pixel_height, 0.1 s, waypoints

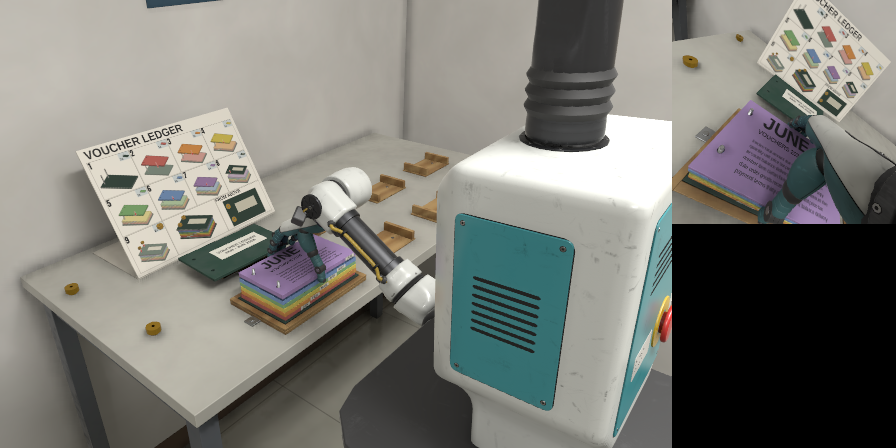R -94 585 967, -8 100 -2, -75 -5 66, 96, tips 15 -22 118, 21 115 119, 4 114 122, -12 114 118, -28 104 103. Base. Camera 651, -1 45 89, 100 2 0

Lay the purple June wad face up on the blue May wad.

R295266065500499500500t498517505i499481506m500492502r500494502l500500499 B500500500
